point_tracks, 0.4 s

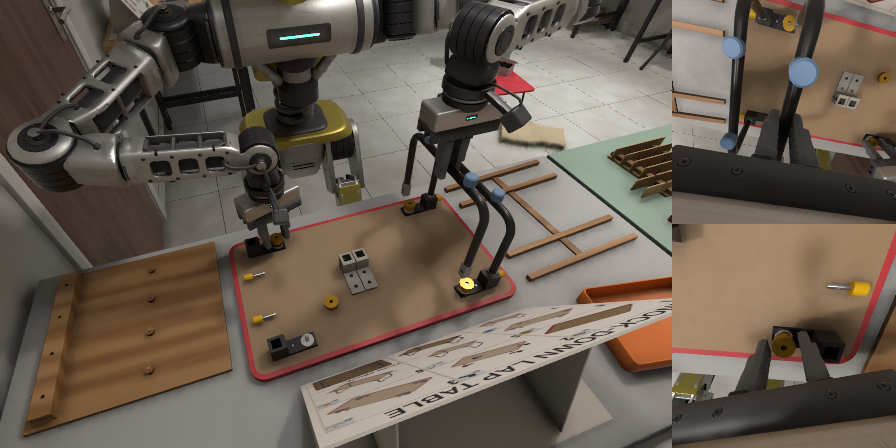R -121 27 741, 2 70 72, -79 45 -41, 33. L 182 -90 601, 2 69 72, -95 24 -21, 13. Base. Camera 591, -2 -69 -72
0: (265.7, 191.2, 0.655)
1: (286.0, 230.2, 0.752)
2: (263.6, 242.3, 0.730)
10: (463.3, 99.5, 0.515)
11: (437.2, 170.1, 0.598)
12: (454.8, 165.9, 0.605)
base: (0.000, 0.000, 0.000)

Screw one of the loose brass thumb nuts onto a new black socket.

0: (265.8, 191.4, 0.654)
1: (276.9, 226.7, 0.759)
2: (273.3, 246.2, 0.723)
10: (463.4, 99.2, 0.515)
11: (440.7, 169.1, 0.599)
12: (451.5, 166.5, 0.603)
